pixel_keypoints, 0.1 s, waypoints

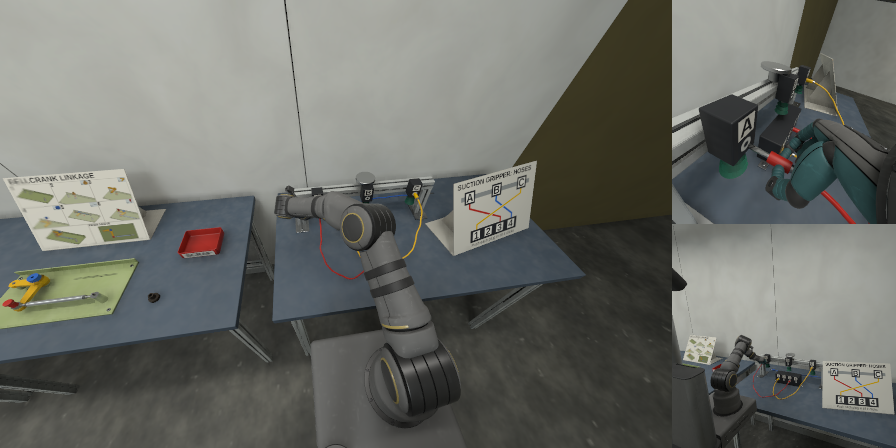R -61 -40 864, -8 19 98, 99 -11 11, 4, tips 15 26 90, 15 46 92, 5 38 52. Base. Head -9 49. Camera 783, 0 -66 -75

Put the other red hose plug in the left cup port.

R484467506482481506485480504t500503498i501492496m500500500 B500500500 E505500
